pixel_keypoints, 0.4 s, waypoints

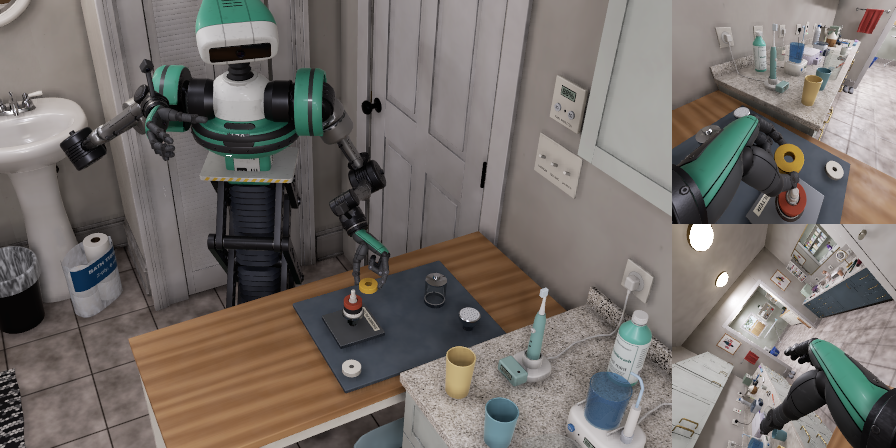R -332 -206 1635, 87 27 -41, -49 53 -69, 96, tips 15 -12 123, 21 106 124, 4 106 125, -13 107 122, -28 104 102. L 86 150 1905, -17 98 -7, -96 -15 23, 27, tips 15 -17 124, 15 -75 125, 6 -45 63, -10 -42 57, -22 -42 52. Base. Camera 1390, -1 -82 -57

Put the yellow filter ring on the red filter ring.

R309343500366344500333378500 L527517506512583506524586507t501488498i501512498m500500500r501501501l501500500 B500500500
